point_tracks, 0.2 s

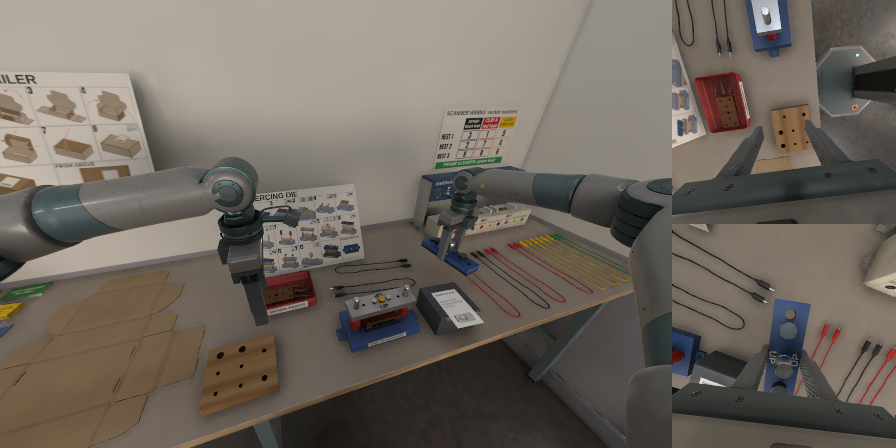R 382 101 766, 0 86 50, 89 -23 40, 54. L -157 163 471, 0 86 50, 29 48 -83, 76. Base. Camera 1377, 0 -86 -50
0: (456.1, 222.0, 0.705)
1: (439.1, 255.6, 0.751)
2: (453.9, 249.4, 0.780)
10: (249.3, 255.5, 0.410)
11: (260.7, 320.0, 0.431)
12: (260.2, 284.4, 0.510)
base: (0.000, 0.000, 0.000)

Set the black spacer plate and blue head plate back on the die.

0: (450.9, 211.0, 0.649)
1: (436.2, 248.9, 0.691)
2: (445.8, 241.0, 0.727)
10: (249.1, 255.7, 0.410)
11: (260.6, 320.2, 0.430)
12: (260.1, 284.6, 0.510)
